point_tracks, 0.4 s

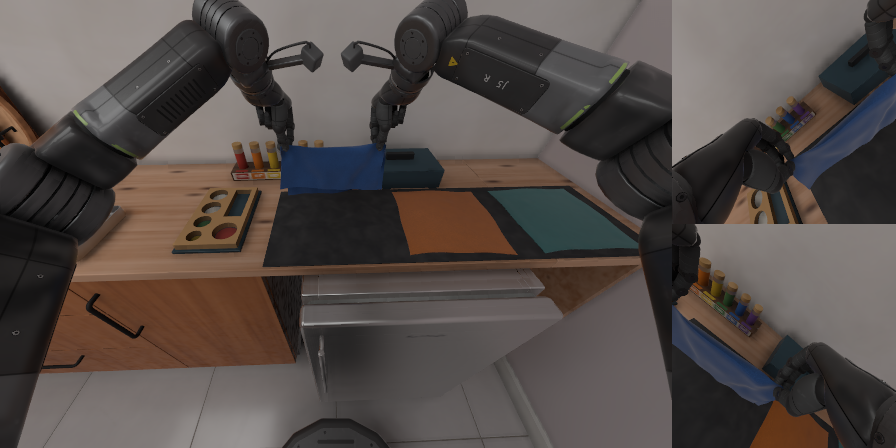R 98 -184 508, 0 73 68, -12 -68 72, 0, tips 17 38 123, 22 52 124, 7 48 126, -10 43 56, -22 42 51. L -115 -178 502, -1 73 68, -7 68 -73, 0, tips 19 -40 122, 23 -53 124, 5 -42 123, -10 -43 56, -22 -42 51. Base. Head 0 36. Camera 414, 0 -73 -68
0: (386.5, 80.3, 0.426)
1: (379.6, 143.8, 0.501)
2: (377.3, 140.2, 0.515)
3: (0.017, 0.038, 0.123)
4: (0.022, 0.052, 0.124)
5: (0.007, 0.048, 0.126)
6: (-0.010, 0.043, 0.056)
7: (-0.022, 0.042, 0.051)
10: (274.2, 81.1, 0.420)
11: (282.6, 145.3, 0.495)
12: (284.7, 141.5, 0.509)
13: (0.019, -0.040, 0.122)
14: (0.023, -0.053, 0.124)
15: (0.005, -0.042, 0.123)
16: (-0.010, -0.043, 0.056)
17: (-0.022, -0.042, 0.051)
base: (0.000, 0.000, 0.000)
head: (-0.001, 0.620)

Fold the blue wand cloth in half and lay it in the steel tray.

0: (386.7, 80.3, 0.426)
1: (379.8, 143.8, 0.501)
2: (377.5, 140.1, 0.515)
3: (0.019, 0.063, 0.112)
4: (0.020, 0.041, 0.119)
5: (0.004, 0.033, 0.117)
6: (-0.011, 0.042, 0.056)
7: (-0.021, 0.041, 0.051)
10: (274.4, 81.1, 0.420)
11: (282.8, 145.3, 0.495)
12: (284.9, 141.5, 0.509)
13: (0.018, -0.058, 0.114)
14: (0.021, -0.043, 0.119)
15: (0.005, -0.034, 0.117)
16: (-0.011, -0.042, 0.056)
17: (-0.021, -0.042, 0.051)
base: (0.000, 0.026, 0.000)
head: (0.001, 0.620)
